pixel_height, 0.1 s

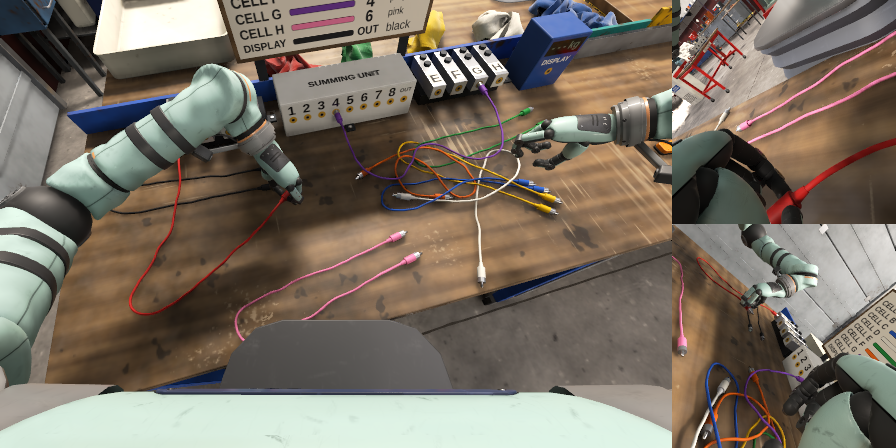R 322 386 319, -28 96 9, -91 -30 28, 13, tips 14 21 90, 14 58 92, 5 36 62. L -93 468 296, 0 100 -1, -83 0 56, 2, tips 15 -28 90, 16 -48 92, 5 -37 53. Base. Head 0 57. Camera 528, 0 89 46, 100 0 0

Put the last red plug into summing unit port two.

R523160143500500500501t500500500i500500500m500500500 L297179065501468500498t502481488i504519486m500500501 B500500500
